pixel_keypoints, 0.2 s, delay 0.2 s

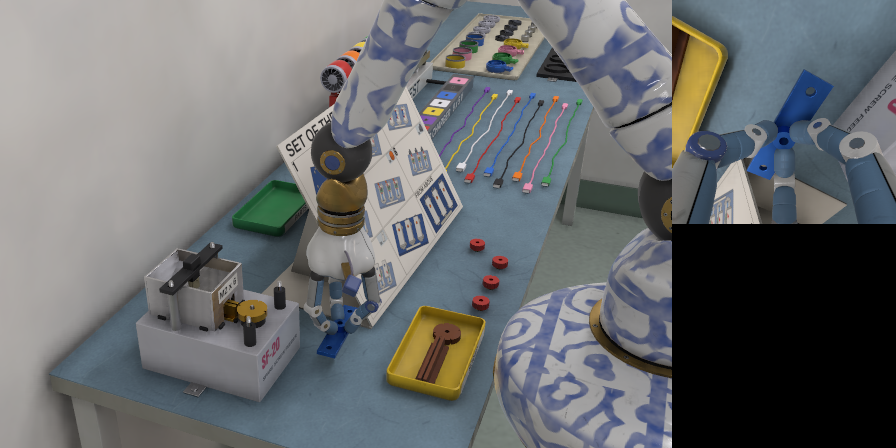R 6 131 1095, 0 87 49, -93 -18 32, 13, tips 0 -15 147, 12 7 146, -13 8 146. Base. Camera 714, 0 -87 -49

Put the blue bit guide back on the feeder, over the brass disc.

R496468469503590473489585469t500506497i494497497m506496497
